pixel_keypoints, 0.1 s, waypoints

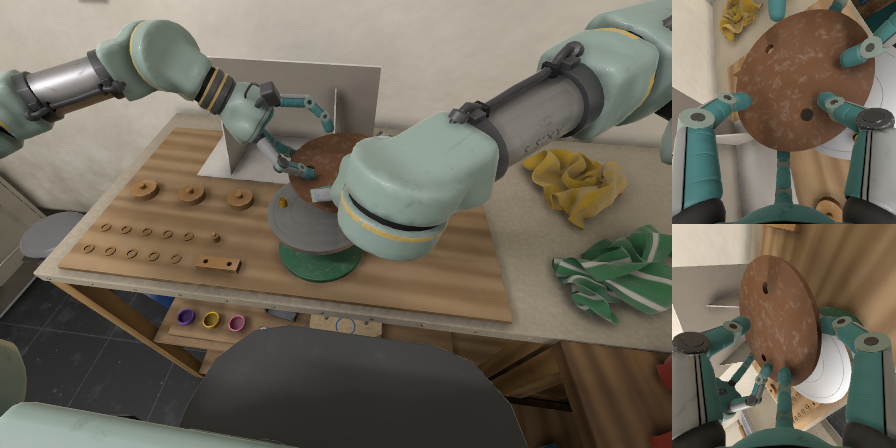R 38 -58 449, -3 -16 99, -35 93 14, 85, tips 0 -50 146, 43 25 146, -43 26 147. L -46 -125 506, 76 38 54, -2 83 -56, 84, tips 0 50 147, 43 -25 147, -43 -26 147. Base. Head 8 50. Camera 1357, 0 -64 -77

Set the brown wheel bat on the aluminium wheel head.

R486482427510420442480513450t500500500i499498500m500501500 L388339473447440462462376460i501500500m501501500 B500500500 E496500
